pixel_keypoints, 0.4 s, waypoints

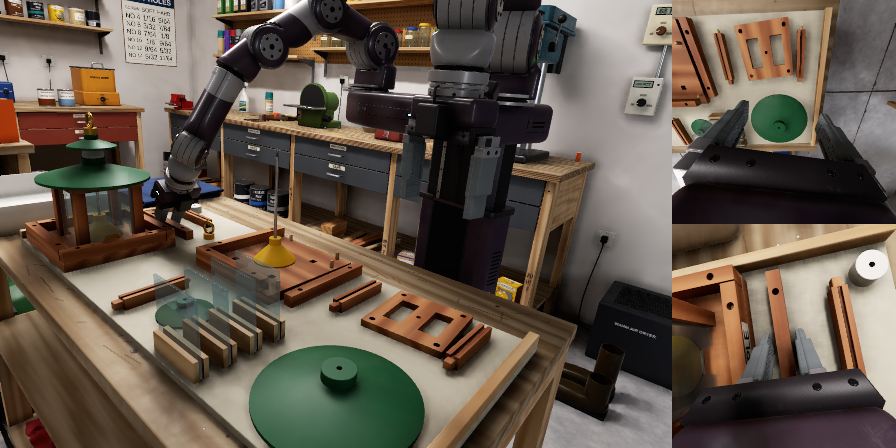R -411 -7 1049, -45 68 58, 66 -19 73, 33. L 132 -34 548, -6 95 31, 59 29 -75, 94. Base. Camera 1175, 7 -95 -31

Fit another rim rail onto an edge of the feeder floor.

R343440500327495511336493488 L616313500 B500500500
